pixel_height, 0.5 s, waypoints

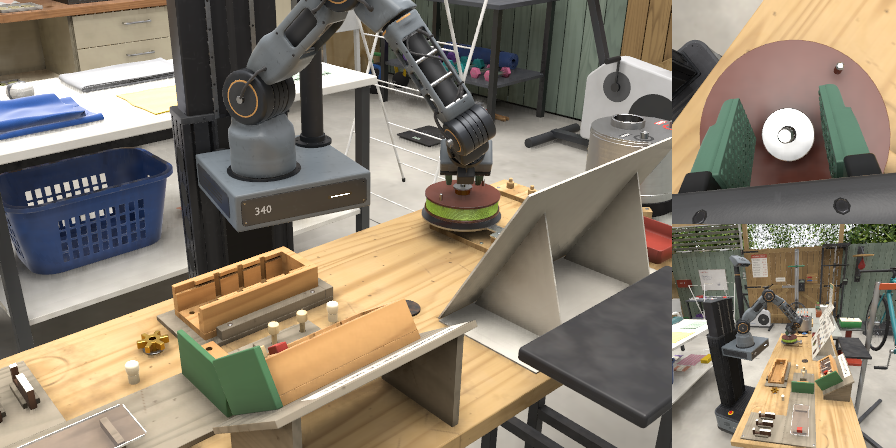R 246 520 1381, 10 71 70, 99 -2 -12, 46. Base. Camera 630, -1 41 91, 100 2 0

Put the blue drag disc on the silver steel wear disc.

R509154143500521500515 B500500500
